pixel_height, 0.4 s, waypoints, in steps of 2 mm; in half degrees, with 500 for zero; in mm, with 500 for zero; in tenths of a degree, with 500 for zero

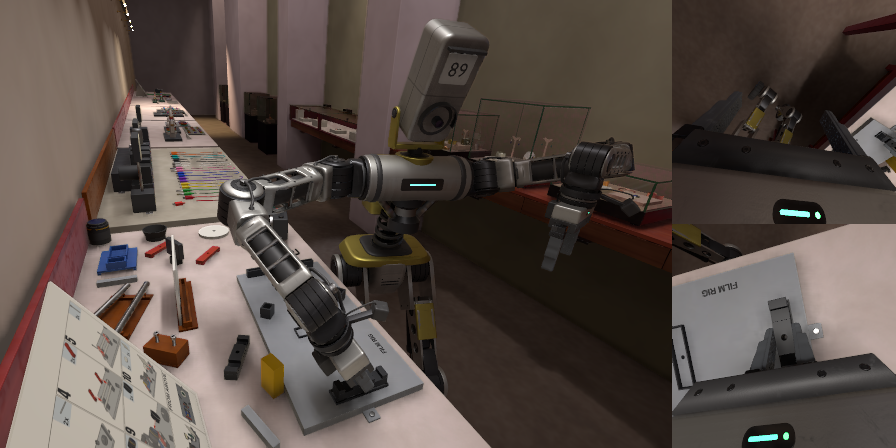R 79 491 485, 45 87 22, 44 0 -90, 23. L 497 323 681, 0 100 0, -73 0 -68, 110. Base. Camera 1354, 3 38 92, 100 -7 0

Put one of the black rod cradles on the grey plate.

R360378429500500500491 L557255516 B500500500
